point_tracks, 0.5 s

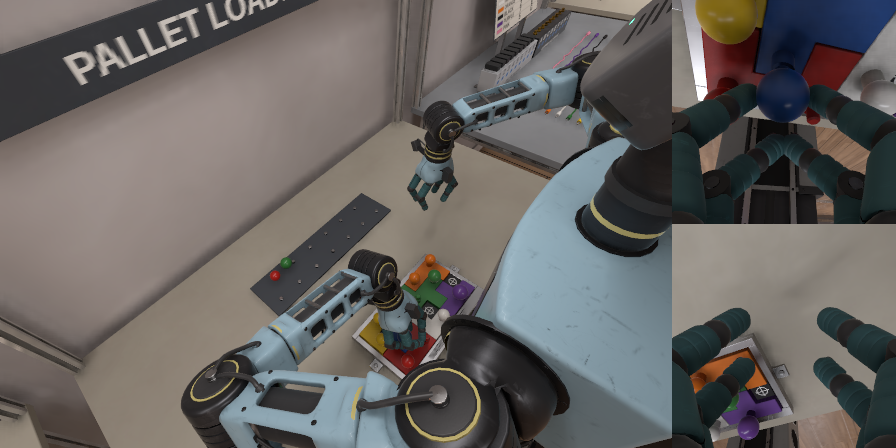R 241 -69 877, 9 64 76, 89 -39 23, 40, tips 19 -28 131, 19 28 131, -19 28 131, -19 -28 131. L 163 241 729, 44 72 53, 48 -69 54, 26, tips 18 20 131, 19 -22 131, -19 -5 130, -19 6 130. Base. Camera 1651, -8 -64 -76
0: (435.5, 159.3, 0.786)
1: (419.3, 200.4, 0.870)
2: (438.6, 191.8, 0.884)
3: (0.019, -0.028, 0.131)
4: (0.019, 0.028, 0.131)
5: (-0.019, 0.028, 0.131)
6: (-0.019, -0.028, 0.131)
10: (391.5, 302.6, 0.665)
11: (415.3, 326.8, 0.742)
12: (407.5, 345.7, 0.717)
13: (0.018, 0.020, 0.131)
14: (0.019, -0.022, 0.131)
15: (-0.019, -0.005, 0.130)
16: (-0.019, 0.006, 0.130)
base: (0.000, 0.000, 0.000)

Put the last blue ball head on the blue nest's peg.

10: (391.5, 305.1, 0.672)
11: (413.9, 331.7, 0.744)
12: (408.7, 344.5, 0.728)
13: (0.018, 0.011, 0.128)
14: (0.019, -0.006, 0.125)
15: (-0.019, 0.007, 0.124)
16: (-0.019, -0.006, 0.125)
